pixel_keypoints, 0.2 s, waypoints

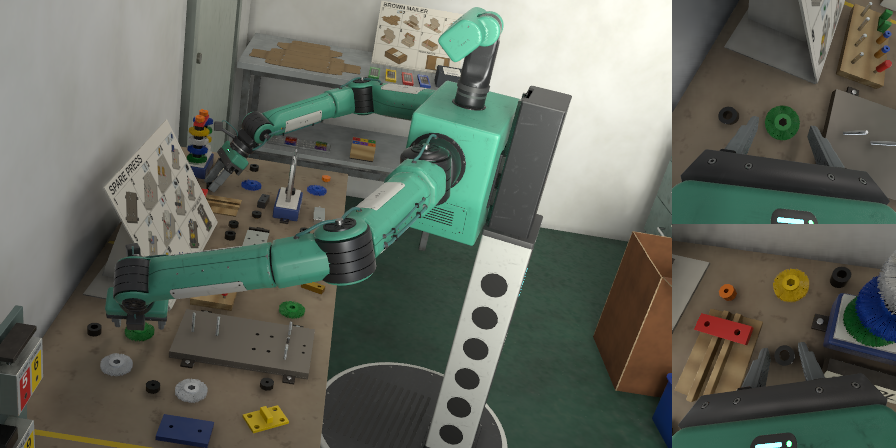R -355 -116 2200, -65 75 14, -37 -47 80, 42. L -390 194 1533, -18 45 88, 98 8 16, 73. Base. Camera 1771, 15 -88 -46

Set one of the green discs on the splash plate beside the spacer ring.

R402390500378445500373431500 L299614508327650506281644509 B500500500
